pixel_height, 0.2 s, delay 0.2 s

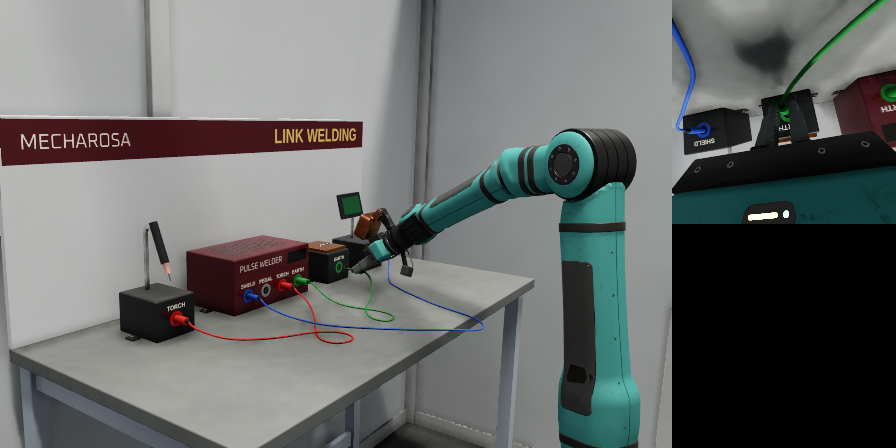R 73 403 1635, -63 63 45, -58 0 -81, 15. Base. Camera 452, 0 17 99, 100 -2 0

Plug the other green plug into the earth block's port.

R355266048500500500485 B500500500
